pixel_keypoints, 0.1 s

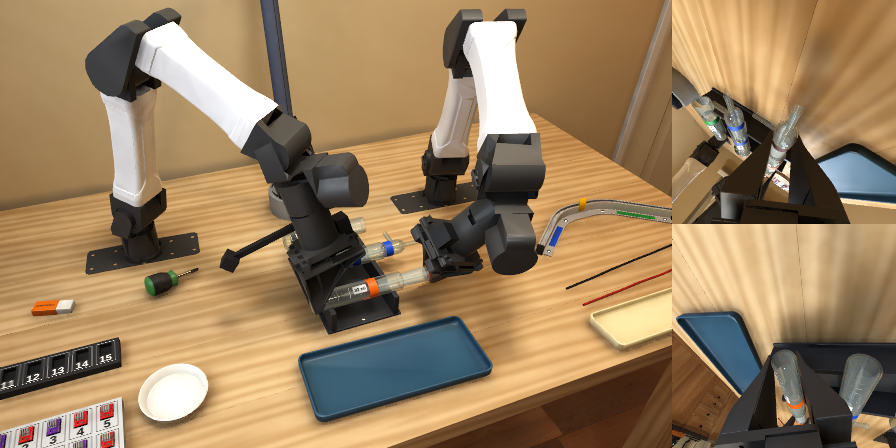R -34 119 806, 32 85 42, -34 -32 89, 30. L 158 77 862, -58 56 60, 33 83 -45, 25. Camera 617, -1 -81 -59

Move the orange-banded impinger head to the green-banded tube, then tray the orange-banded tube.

R449516500481624506473606495 L663493518616575511607549509
